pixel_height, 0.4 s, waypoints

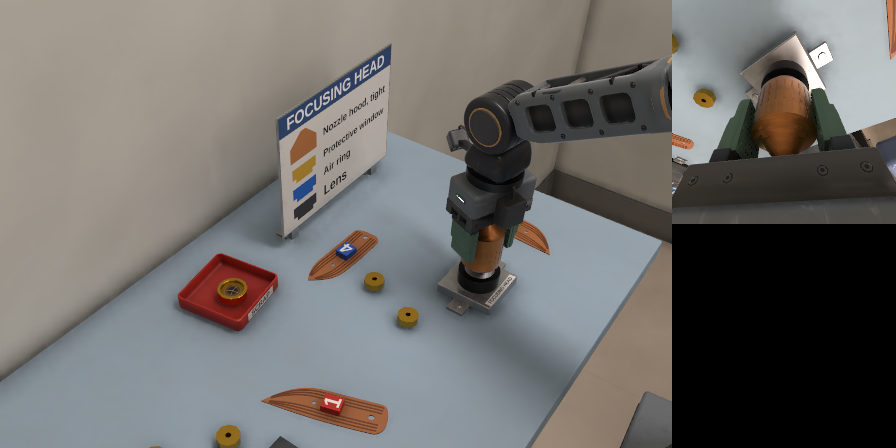R 192 671 772, -2 100 1, 87 1 49, 52. Camera 753, 0 64 77, 100 0 0

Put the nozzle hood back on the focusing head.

R481244074500500500490
